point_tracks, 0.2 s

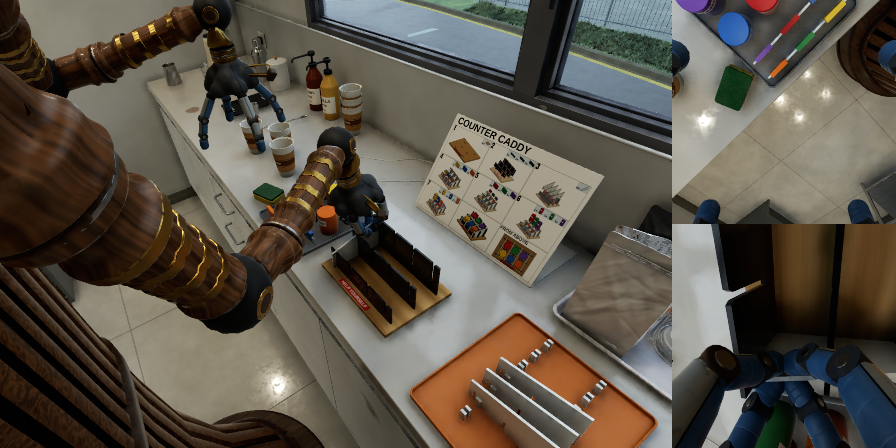R 86 7 1031, 30 61 73, -93 2 36, 5, tips 0 -11 178, 12 -1 177, -1 13 177, -12 2 178. L -244 -251 1031, 9 76 65, 54 51 -67, 195, tips 0 110 179, 110 0 179, 0 -110 179, -110 0 179. Base. Camera 1641, -9 -75 -65
0: (355.4, 195.7, 0.943)
1: (371.7, 225.5, 1.027)
2: (362.9, 225.7, 1.035)
3: (0.000, -0.011, 0.178)
4: (0.012, -0.001, 0.177)
5: (-0.001, 0.013, 0.177)
6: (-0.012, 0.002, 0.178)
10: (231.1, 83.8, 0.953)
11: (259.5, 143.6, 0.959)
12: (228.7, 115.3, 1.103)
13: (0.000, 0.110, 0.179)
14: (0.110, 0.000, 0.179)
15: (0.000, -0.110, 0.179)
16: (-0.110, 0.000, 0.179)
base: (0.000, 0.000, 0.000)

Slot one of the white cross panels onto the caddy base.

0: (355.6, 195.8, 0.943)
1: (371.0, 225.6, 1.028)
2: (363.8, 225.7, 1.035)
3: (0.000, -0.009, 0.176)
4: (0.010, 0.000, 0.176)
5: (0.000, 0.010, 0.176)
6: (-0.009, 0.001, 0.176)
10: (231.2, 83.8, 0.954)
11: (259.7, 143.6, 0.959)
12: (228.8, 115.3, 1.104)
